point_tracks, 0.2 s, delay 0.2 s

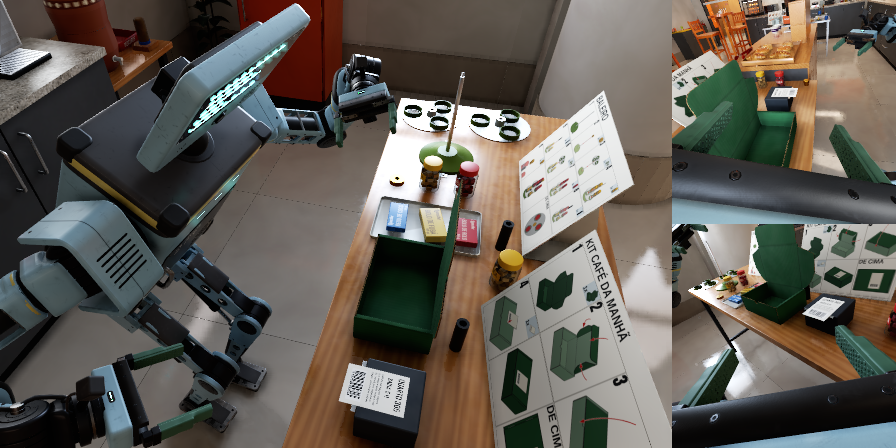R -221 234 698, 81 -16 57, 55 56 -62, 110. L 64 -195 1007, -2 84 -55, -93 19 31, 110. Base. Camera 856, 1 -73 -68
0: (100.0, 410.4, 0.630)
1: (173.2, 347.9, 0.739)
2: (203.7, 414.6, 0.658)
10: (363.6, 95.2, 1.073)
11: (336.6, 140.4, 1.028)
12: (393.8, 125.5, 0.987)
base: (0.000, 0.000, 0.000)

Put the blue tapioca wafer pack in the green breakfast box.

0: (100.4, 408.8, 0.631)
1: (173.4, 346.7, 0.740)
2: (204.0, 413.1, 0.658)
10: (363.7, 94.9, 1.075)
11: (336.7, 140.0, 1.029)
12: (393.8, 125.1, 0.989)
base: (-0.015, 0.046, -0.020)
